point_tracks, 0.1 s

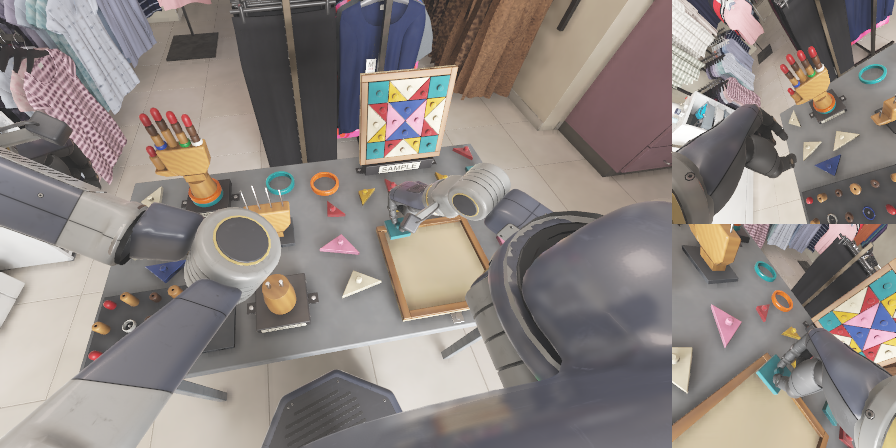R 142 -4 663, 0 57 82, -55 -69 48, 3, tips 15 33 124, 17 57 126, 6 45 62, -10 43 56, -22 42 51. L -393 -49 468, 0 57 82, 27 79 -55, 13, tips 15 -27 124, 15 -67 125, 6 -43 75, -10 -40 66, -21 -39 60. Base. Head -25 55. Camera 618, 0 -57 -82
0: (408.4, 186.0, 0.564)
1: (400.8, 224.9, 0.657)
2: (394.3, 217.9, 0.668)
3: (0.015, 0.033, 0.124)
4: (0.017, 0.057, 0.126)
5: (0.006, 0.045, 0.062)
6: (-0.010, 0.043, 0.056)
7: (-0.022, 0.042, 0.051)
10: (24.3, 130.3, 0.369)
11: (88.1, 200.2, 0.459)
12: (92.2, 184.9, 0.477)
13: (0.015, -0.027, 0.124)
14: (0.015, -0.067, 0.125)
15: (0.006, -0.043, 0.075)
16: (-0.010, -0.040, 0.066)
17: (-0.021, -0.039, 0.060)
base: (0.000, 0.000, 0.000)
head: (-0.441, 0.964)

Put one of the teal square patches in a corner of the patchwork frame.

0: (411.8, 191.7, 0.567)
1: (403.2, 229.2, 0.661)
2: (397.8, 223.0, 0.671)
3: (0.017, 0.045, 0.121)
4: (0.018, 0.046, 0.122)
6: (-0.011, 0.043, 0.055)
7: (-0.021, 0.041, 0.051)
10: (23.4, 130.4, 0.368)
11: (87.5, 200.4, 0.458)
12: (91.7, 184.9, 0.476)
13: (0.015, -0.027, 0.125)
14: (0.015, -0.067, 0.126)
